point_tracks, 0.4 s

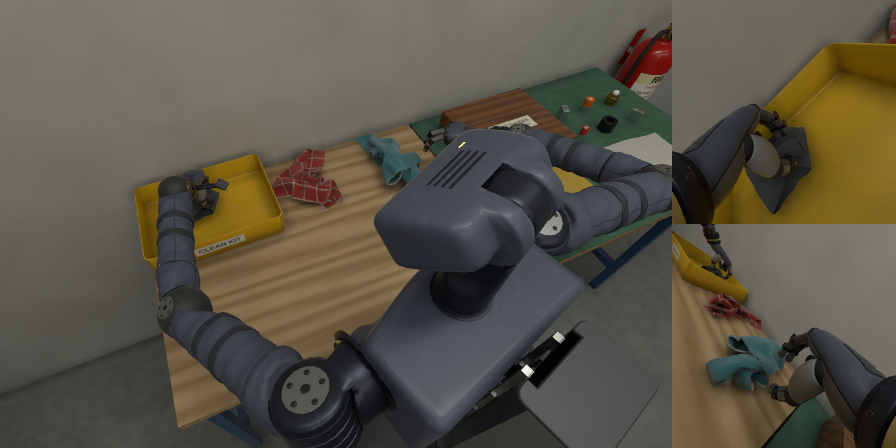R 287 -204 1097, -46 33 83, -78 -59 -19, 44, tips 15 17 124, 23 76 125, 6 76 125, -10 40 66, -21 39 60. L -376 -78 1095, -2 46 89, 18 87 -45, 36, tips 15 -21 124, 24 -72 125, 7 -72 125, -10 -40 66, -21 -39 59. Base. Camera 875, -1 -59 -81
0: (465.4, 130.2, 0.998)
1: (442.8, 159.3, 1.104)
2: (426.5, 145.2, 1.091)
3: (0.015, 0.017, 0.124)
4: (0.023, 0.076, 0.125)
5: (0.006, 0.076, 0.125)
6: (-0.010, 0.040, 0.066)
7: (-0.021, 0.039, 0.060)
10: (190.9, 171.6, 0.989)
11: (204.5, 204.1, 1.082)
12: (203.9, 187.7, 1.108)
13: (0.015, -0.021, 0.124)
14: (0.024, -0.072, 0.125)
15: (0.007, -0.072, 0.125)
16: (-0.010, -0.040, 0.066)
17: (-0.021, -0.039, 0.059)
base: (0.000, 0.000, 0.000)

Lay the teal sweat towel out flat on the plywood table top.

0: (465.4, 130.2, 0.998)
1: (442.9, 159.3, 1.104)
2: (426.4, 145.2, 1.091)
5: (0.007, 0.076, 0.125)
7: (-0.020, 0.039, 0.060)
10: (190.9, 171.0, 0.986)
11: (204.6, 203.6, 1.080)
12: (204.0, 187.2, 1.105)
14: (0.024, -0.073, 0.125)
15: (0.007, -0.073, 0.125)
